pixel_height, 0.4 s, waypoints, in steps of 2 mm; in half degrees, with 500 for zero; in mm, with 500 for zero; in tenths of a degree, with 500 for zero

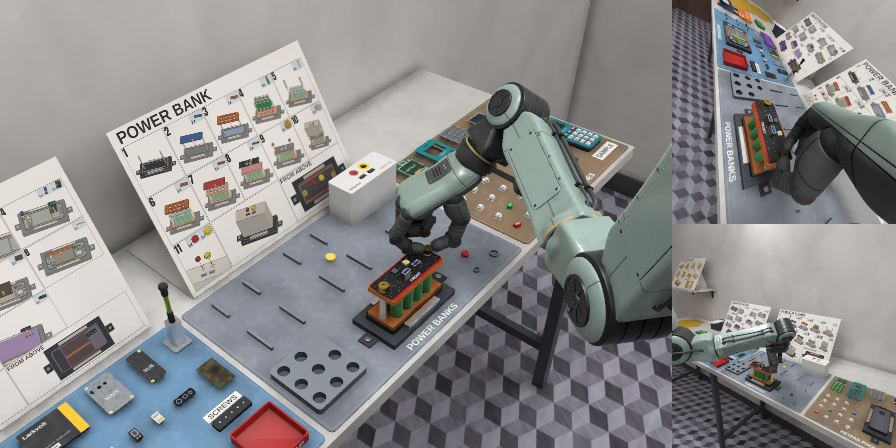R 122 759 850, 0 100 -1, -100 0 -10, 2, tips 22 40 128, 24 70 129, 8 52 88, -13 48 78. Base. Camera 1665, -2 64 77, 100 3 0

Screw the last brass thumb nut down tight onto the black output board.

R427250453500575500498t501508497i501493497m500500494r500500494 B500500500
